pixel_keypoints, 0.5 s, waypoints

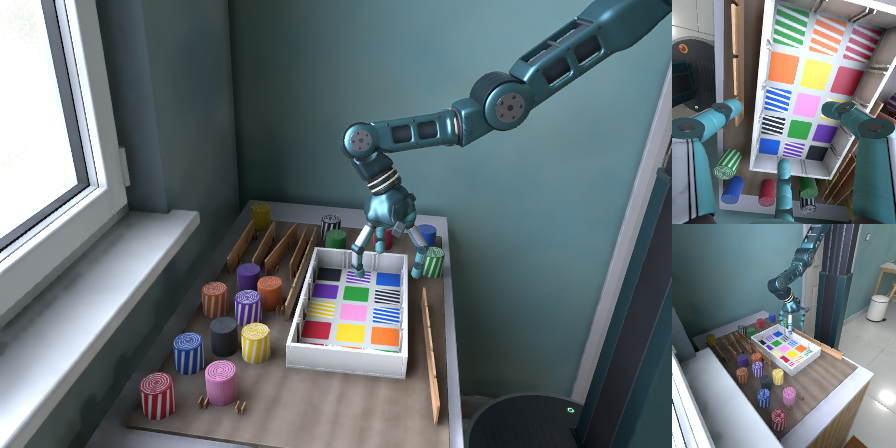R 95 74 1078, -4 89 46, -90 -23 37, 103, tips 0 -63 153, 50 29 153, -50 29 153. Base. Camera 707, 3 -89 -46

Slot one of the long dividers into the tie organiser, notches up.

R579496439588599437554569448t500516500i480489500m520489500
